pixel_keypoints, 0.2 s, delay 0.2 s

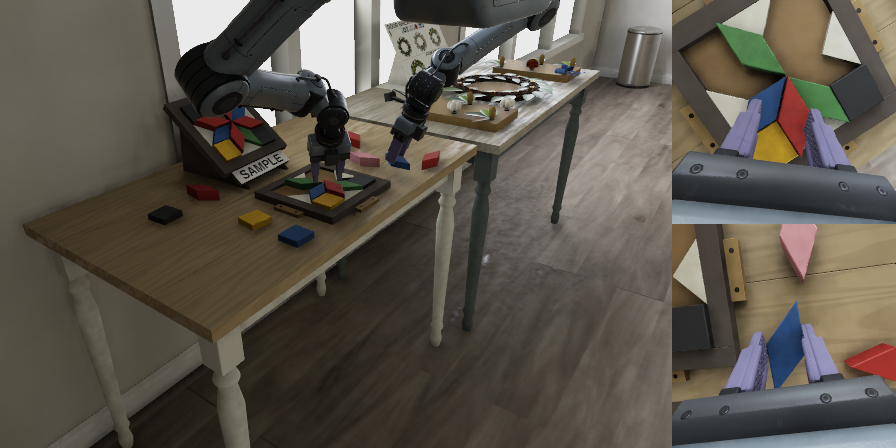R 163 -189 1468, -29 72 63, 55 -41 73, 39. L -22 -122 1333, -6 61 79, 98 -11 16, 49. Base. Camera 603, -2 -88 -48

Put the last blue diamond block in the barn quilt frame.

R545333476526391489539385478 L460383468475431477438444457 B500500500
